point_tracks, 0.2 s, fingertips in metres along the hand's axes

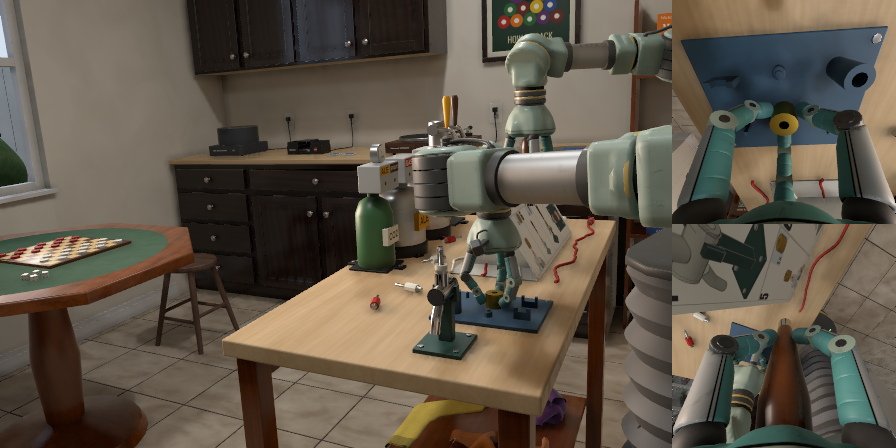R 391 -88 1218, 7 98 21, 80 7 -59, 20, tips 0 -17 145, 16 9 145, -16 9 145. L 291 132 1107, 7 97 22, -100 6 5, 30, tips 0 23 147, 20 -11 147, -20 -11 146. Base. Camera 411, -7 -97 -21
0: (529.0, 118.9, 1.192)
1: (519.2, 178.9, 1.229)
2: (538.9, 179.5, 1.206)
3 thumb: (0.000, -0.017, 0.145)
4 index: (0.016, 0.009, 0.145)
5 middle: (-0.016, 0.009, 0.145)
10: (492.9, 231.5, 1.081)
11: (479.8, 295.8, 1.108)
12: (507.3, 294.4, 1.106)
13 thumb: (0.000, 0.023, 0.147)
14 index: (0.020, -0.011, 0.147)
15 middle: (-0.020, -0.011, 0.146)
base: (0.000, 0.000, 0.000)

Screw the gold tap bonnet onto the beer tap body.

0: (529.0, 118.9, 1.192)
1: (522.7, 178.9, 1.225)
2: (535.1, 179.3, 1.210)
3 thumb: (0.001, -0.010, 0.142)
4 index: (0.001, 0.001, 0.136)
5 middle: (-0.005, 0.006, 0.140)
10: (492.9, 231.4, 1.081)
11: (484.8, 295.4, 1.108)
12: (502.4, 294.5, 1.106)
13 thumb: (0.000, 0.013, 0.143)
14 index: (0.008, -0.005, 0.141)
15 middle: (-0.008, -0.005, 0.141)
